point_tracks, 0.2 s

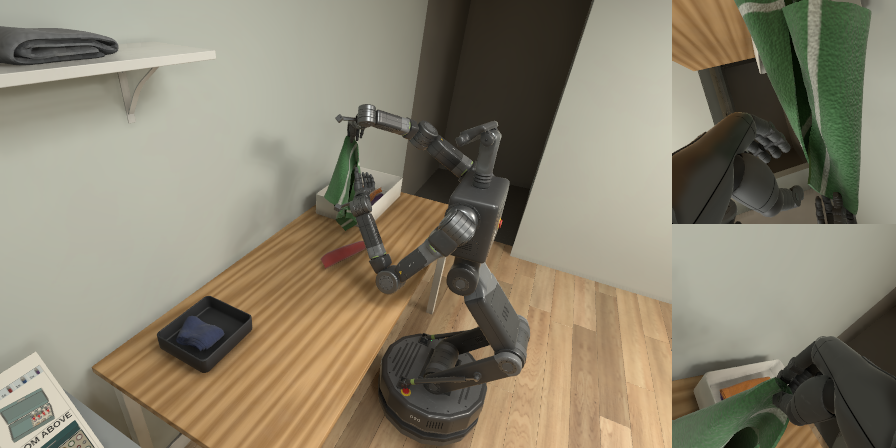R 65 -369 1711, -11 64 76, -16 -77 62, 1, tips 14 39 124, 21 55 127, 1 55 125, -13 48 121, -28 49 109. L 98 -218 1688, -11 -94 32, -35 -27 -90, 44, tips 15 -17 125, 21 -76 125, 4 -77 125, -13 -77 122, -28 -79 109. Base. Camera 1052, 5 -86 -50
0: (354.0, 114.9, 1.620)
1: (350.4, 139.7, 1.705)
2: (349.6, 136.7, 1.718)
3: (0.014, 0.039, 0.124)
4: (0.021, 0.055, 0.127)
5: (0.001, 0.055, 0.125)
6: (-0.013, 0.048, 0.121)
7: (-0.028, 0.049, 0.109)
10: (361.5, 197.9, 1.649)
11: (355.6, 169.3, 1.659)
12: (360.0, 175.0, 1.716)
13: (0.015, -0.017, 0.125)
14: (0.021, -0.076, 0.125)
15: (0.004, -0.077, 0.125)
16: (-0.013, -0.077, 0.122)
17: (-0.028, -0.079, 0.109)
base: (0.000, 0.000, 0.000)

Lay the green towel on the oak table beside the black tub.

0: (354.0, 114.8, 1.620)
1: (350.4, 139.6, 1.705)
2: (349.6, 136.7, 1.717)
3: (0.021, 0.079, 0.099)
4: (0.019, 0.027, 0.112)
5: (0.005, 0.042, 0.119)
6: (-0.013, 0.047, 0.121)
10: (361.4, 196.4, 1.658)
11: (354.8, 168.1, 1.667)
12: (361.3, 172.8, 1.720)
14: (0.021, -0.075, 0.125)
15: (0.004, -0.076, 0.125)
17: (-0.028, -0.080, 0.109)
